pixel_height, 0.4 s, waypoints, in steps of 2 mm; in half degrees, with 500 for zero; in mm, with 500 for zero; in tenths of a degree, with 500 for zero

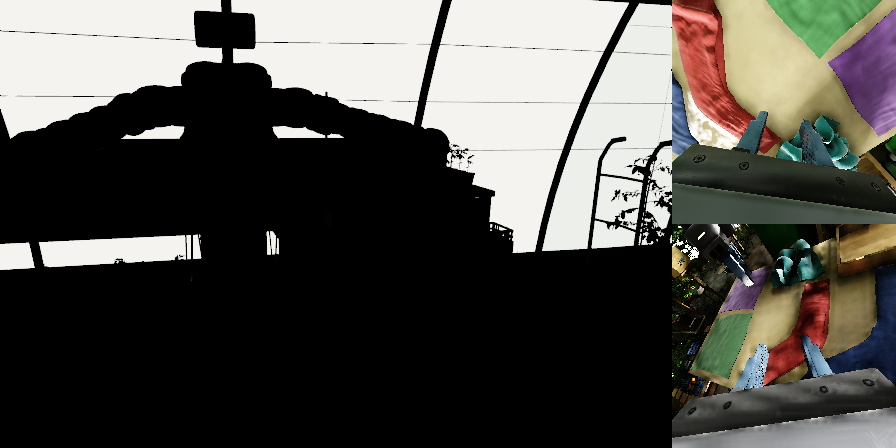R -184 335 1262, 60 54 -59, -79 29 -54, 46. L 15 336 1107, 0 100 0, 69 0 -73, 46. Base. Camera 1282, 0 23 97, 100 -1 0

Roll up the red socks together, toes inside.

R301245453474461503500 L305276454499538500500 B500500500
